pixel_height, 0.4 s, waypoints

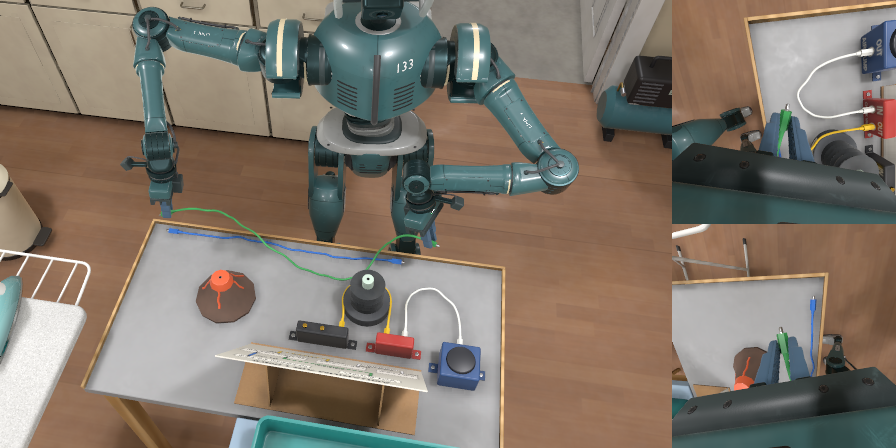R -434 1215 943, -11 99 -11, -3 11 99, 14. L 219 1243 866, 24 96 -16, -52 -2 -86, 14. Base. Camera 1393, -1 80 59, 100 1 0

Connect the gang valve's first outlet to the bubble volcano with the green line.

R180221186494511450486 L380233151503549494486 B500500500
